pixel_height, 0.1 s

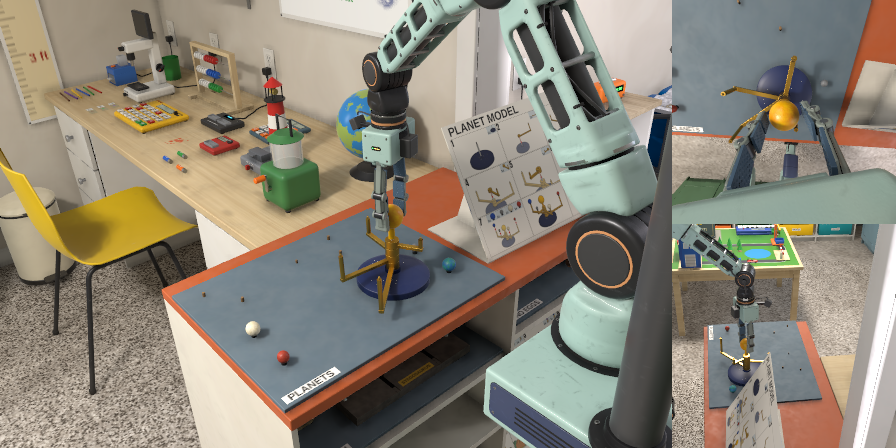R 66 584 1066, 0 100 0, 54 0 84, 57. Camera 747, -3 49 87, 100 7 0

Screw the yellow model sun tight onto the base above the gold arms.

R390212164500447500500
